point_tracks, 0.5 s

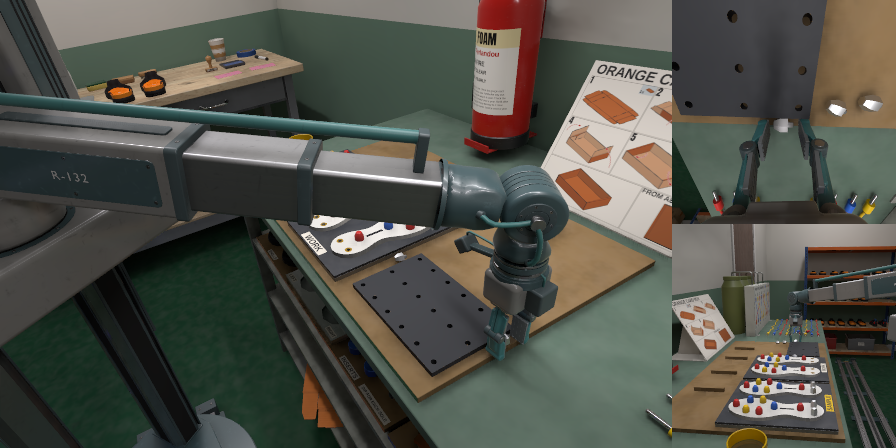R 247 166 608, 12 83 54, 85 -37 38, 37. Base. Camera 525, -12 -83 -54
0: (516.5, 274.8, 0.543)
1: (493.0, 348.2, 0.597)
2: (520.5, 329.4, 0.618)
base: (0.000, 0.000, 0.000)

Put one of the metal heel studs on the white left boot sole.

0: (516.6, 274.9, 0.543)
1: (502.2, 342.1, 0.604)
2: (511.9, 335.5, 0.611)
